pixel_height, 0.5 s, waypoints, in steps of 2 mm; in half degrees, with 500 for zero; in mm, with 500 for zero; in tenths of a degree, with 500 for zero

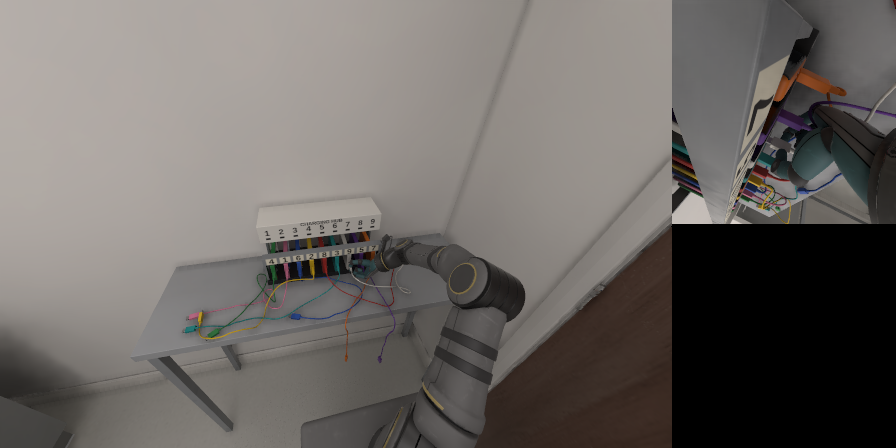R 42 590 549, -98 6 21, 5 100 -6, 1, tips 12 28 90, 16 47 91, 6 37 53. Base. Camera 1504, 0 59 81, 100 0 0

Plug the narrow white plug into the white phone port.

R346265457500500500499t506525483i504479483m500500500 B500500500
